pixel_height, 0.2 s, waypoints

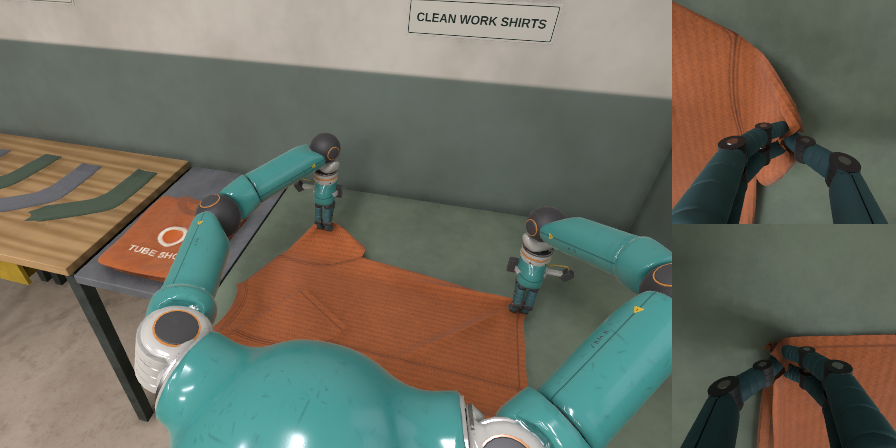R 419 747 687, 2 100 2, -27 3 -96, 0, tips 0 -8 145, 12 5 146, -12 5 146. L -24 705 933, 0 100 4, 27 -4 96, 0, tips 0 8 145, 12 -3 146, -12 -4 146. Base. Camera 787, 0 60 80, 100 0 0

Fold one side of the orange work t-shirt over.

R517303044502501500500t500531479i500474485m500476486 L324221101502500499500t500469480i500525484m500523486 B500500500
